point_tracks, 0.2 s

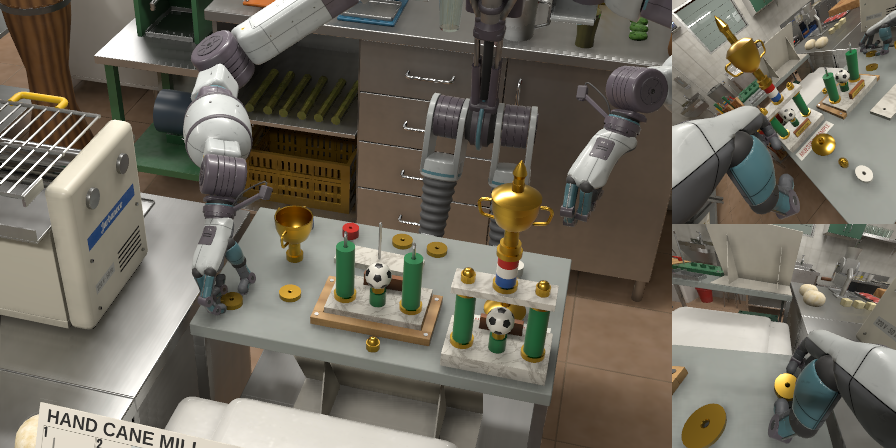R -203 155 1960, 30 87 38, -54 49 -69, 30, tips 24 23 134, 25 93 136, 8 54 93. L 455 -15 1852, -1 81 59, 57 -48 67, 29, tips 24 -24 133, 24 -92 135, 9 -54 93. Base. Camera 1273, 0 -81 -58
0: (210.8, 249.1, 1.914)
1: (239.6, 295.0, 1.977)
2: (224.0, 308.7, 1.943)
3: (0.024, 0.023, 0.134)
4: (0.025, 0.093, 0.136)
5: (0.008, 0.054, 0.093)
10: (589.8, 160.6, 1.781)
11: (585.2, 208.9, 1.868)
12: (574.4, 221.5, 1.836)
13: (0.024, -0.024, 0.133)
14: (0.024, -0.092, 0.135)
15: (0.009, -0.054, 0.093)
base: (0.000, 0.000, 0.000)

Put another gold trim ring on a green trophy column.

0: (210.7, 250.5, 1.916)
1: (239.4, 296.4, 1.979)
2: (223.7, 310.1, 1.944)
3: (0.025, 0.023, 0.134)
4: (0.024, 0.093, 0.136)
10: (590.1, 160.5, 1.781)
11: (585.4, 208.7, 1.869)
12: (574.5, 221.4, 1.835)
13: (0.024, -0.023, 0.134)
15: (0.009, -0.055, 0.092)
